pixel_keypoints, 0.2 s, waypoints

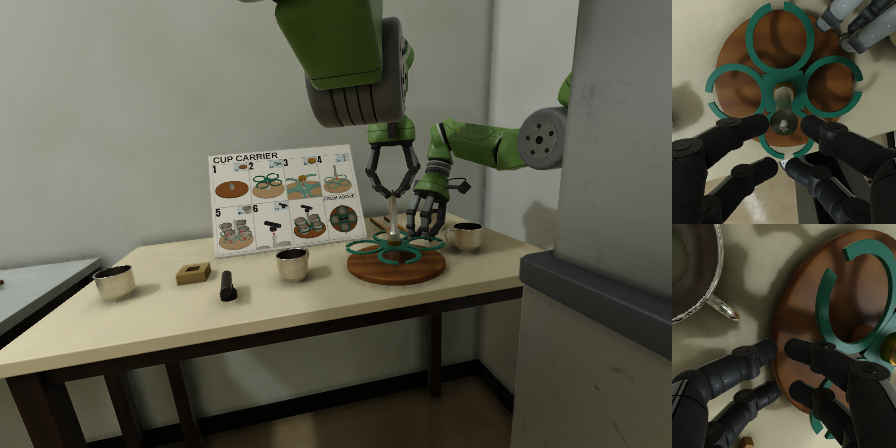R 211 23 770, -26 96 -6, -67 -23 -70, 4, tips 18 -12 146, 18 8 146, -18 11 147, -18 -11 147. L 117 -70 646, 8 96 26, 99 -4 -15, 22, tips 19 19 146, 18 -19 146, -18 -12 146, -18 9 146. Base. Camera 1080, -8 -96 -26

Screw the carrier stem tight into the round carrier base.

R599423484593496497584491480t500490500i500513501m500510500r500490500 L552342492572431495536435488t500519501i500482500m500478501r500525501 B500500500
